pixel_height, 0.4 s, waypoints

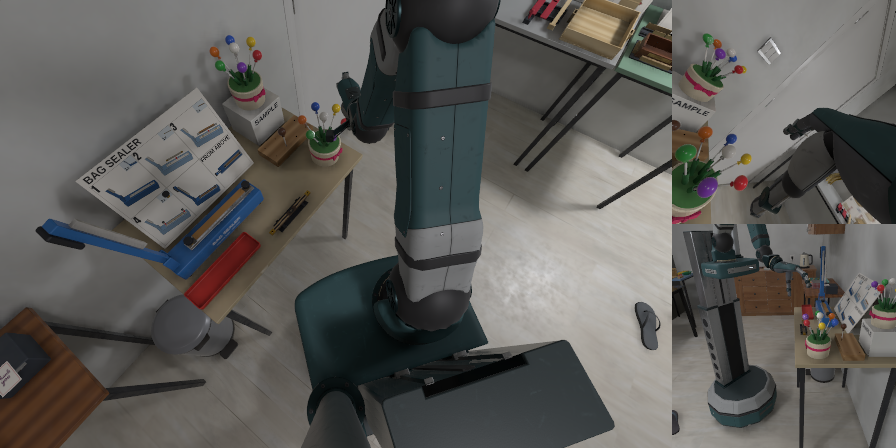R 26 628 651, -4 88 47, -21 -47 86, 96, tips 15 -12 123, 21 104 125, 4 106 125. Camera 938, 0 91 42, 100 0 0

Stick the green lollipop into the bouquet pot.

R345104310500501500500t500500500i500502500m500500500
